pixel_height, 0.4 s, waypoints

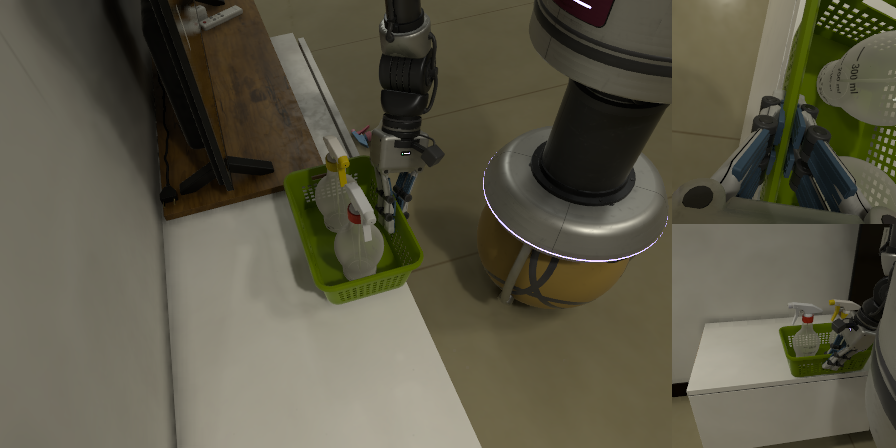R 53 658 545, -11 90 -42, -93 -24 -27, 5. Camera 715, -5 77 63, 100 7 0

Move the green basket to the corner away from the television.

R390210075500500500495
